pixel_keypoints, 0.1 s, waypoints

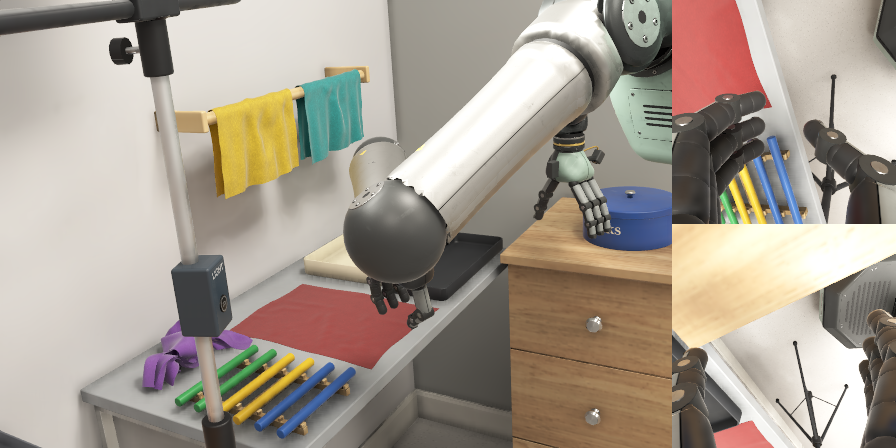R 471 -8 1500, 9 95 31, 58 21 -79, 126, tips 0 -75 145, 23 74 147, 0 74 147, -23 74 147. L 107 137 1187, 1 75 67, 56 55 -62, 31, tips 0 26 145, 23 -23 146, 0 -23 146, -23 -23 146. Base. Camera 1393, -9 -95 -31

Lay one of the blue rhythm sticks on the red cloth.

R730407500701482500760503500i500500500 L571546502578642501557610503t500500499i500500500m500500500r500500500 B500500500
